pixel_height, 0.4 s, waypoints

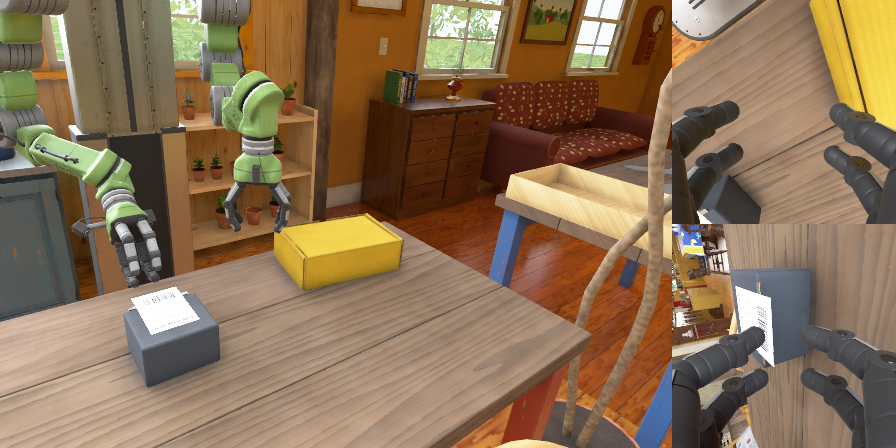R -319 447 720, 51 50 -70, -30 87 40, 26, tips 18 -21 147, 18 21 146, -18 21 146, -18 -21 147. L -134 398 860, 0 100 0, 100 0 6, 66, tips 19 41 147, 18 -41 147, -18 -40 146, -18 41 146. Base. Camera 538, 3 41 91, 100 -7 0

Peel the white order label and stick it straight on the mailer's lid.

R150286079500500500495t500502500i500498500m500498500r500504500 L257221140500500500501t500500500i500500500m500500500r500500500 B500500500
